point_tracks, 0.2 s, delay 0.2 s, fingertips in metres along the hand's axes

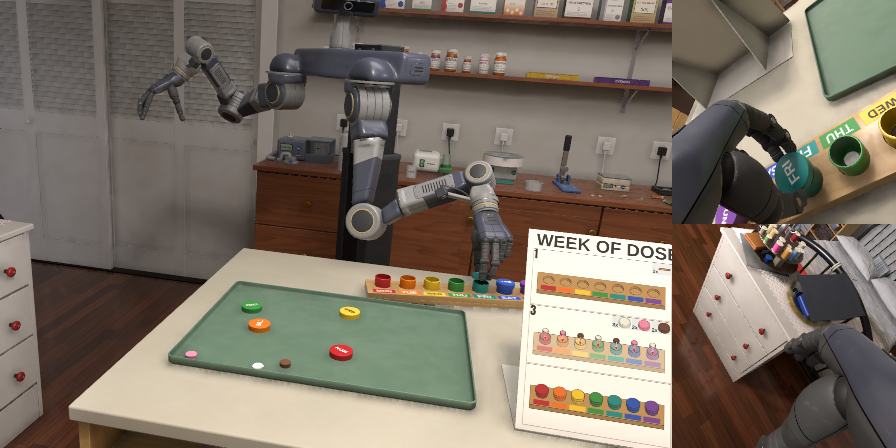R -535 -331 1735, -7 96 27, -93 3 -35, 96, tips 15 -12 123, 21 106 124, 4 106 125, -13 107 122, -28 104 102. L 331 109 1271, -6 99 12, -8 -13 99, 35, tips 15 -19 124, 24 -68 126, 7 -68 125, -10 -42 56, -22 -42 51. Base. Camera 1290, 7 -96 -27
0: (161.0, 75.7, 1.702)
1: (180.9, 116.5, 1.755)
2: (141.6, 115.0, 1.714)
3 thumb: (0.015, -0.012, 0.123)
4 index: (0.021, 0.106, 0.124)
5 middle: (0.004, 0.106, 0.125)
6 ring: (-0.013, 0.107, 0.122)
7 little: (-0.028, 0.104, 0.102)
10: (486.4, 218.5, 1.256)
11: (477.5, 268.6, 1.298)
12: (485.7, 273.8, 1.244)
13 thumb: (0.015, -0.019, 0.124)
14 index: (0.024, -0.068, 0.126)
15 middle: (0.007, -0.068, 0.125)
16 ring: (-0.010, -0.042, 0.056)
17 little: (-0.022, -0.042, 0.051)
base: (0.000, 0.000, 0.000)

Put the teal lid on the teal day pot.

0: (161.0, 75.7, 1.703)
1: (180.9, 116.5, 1.756)
2: (141.6, 115.1, 1.715)
10: (484.7, 221.1, 1.267)
11: (478.3, 272.8, 1.293)
12: (484.4, 275.3, 1.253)
13 thumb: (0.016, -0.035, 0.122)
14 index: (0.023, -0.060, 0.124)
15 middle: (0.006, -0.061, 0.123)
17 little: (-0.021, -0.041, 0.052)
